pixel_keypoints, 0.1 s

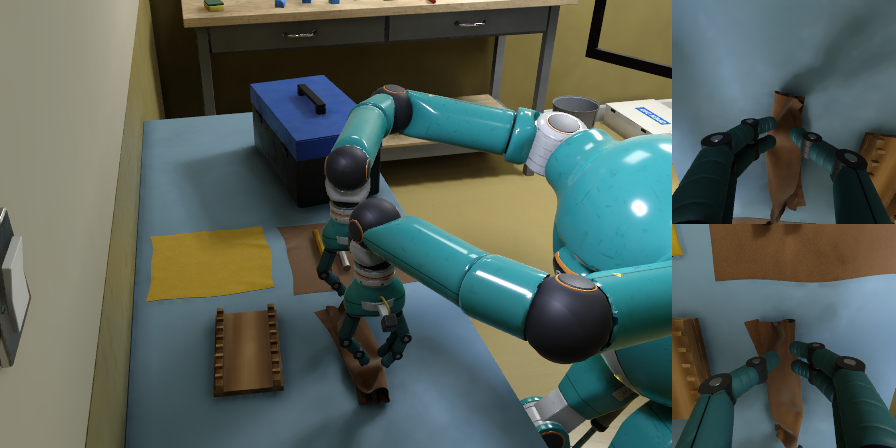R 24 112 1224, 2 86 51, 98 -12 15, 11, tips 0 -14 144, 12 14 146, -12 15 145. L 58 201 1070, 2 86 51, -98 11 -15, 14, tips 0 15 145, 12 -16 147, -12 -16 147. Base. Camera 788, 0 -86 -51

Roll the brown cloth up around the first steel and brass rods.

R510513492504602492518598492t500501501i500498500m500498500 L533595509524690509539687508t500492497i500506498m500506498
